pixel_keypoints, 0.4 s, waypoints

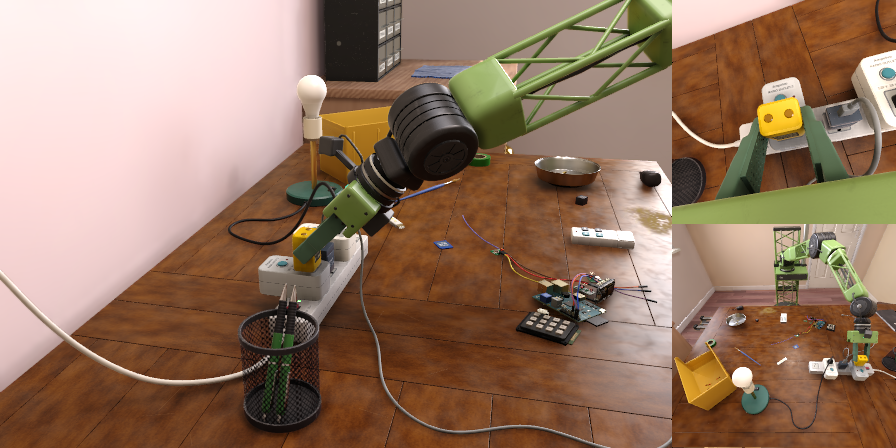R -42 37 891, -65 61 46, 30 -35 89, 37. Base. Camera 453, -2 -93 -37

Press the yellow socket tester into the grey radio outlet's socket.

R528459500460556493477525508 B500500500
